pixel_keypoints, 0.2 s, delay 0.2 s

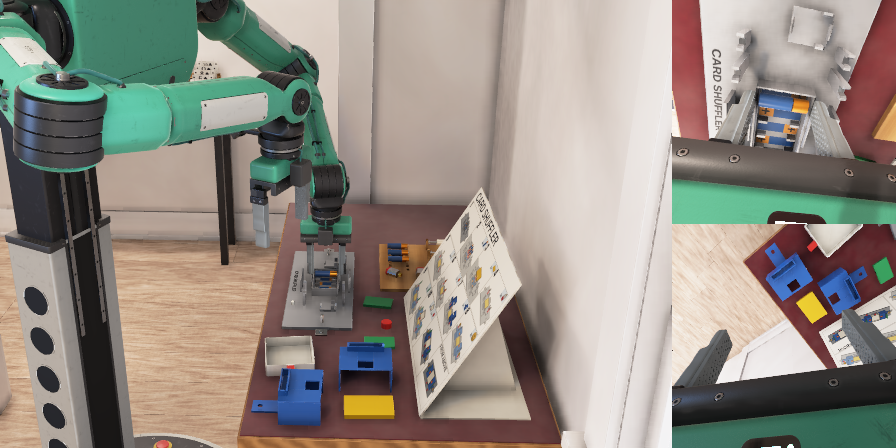R -84 2 1341, -1 91 41, 46 -36 81, 110. L -22 99 1895, 0 91 41, 100 2 -3, 55. Base. Camera 902, 0 -91 -41

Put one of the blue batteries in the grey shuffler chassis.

R445394500425523500466479500 L489484497506558497473557497 B500500500
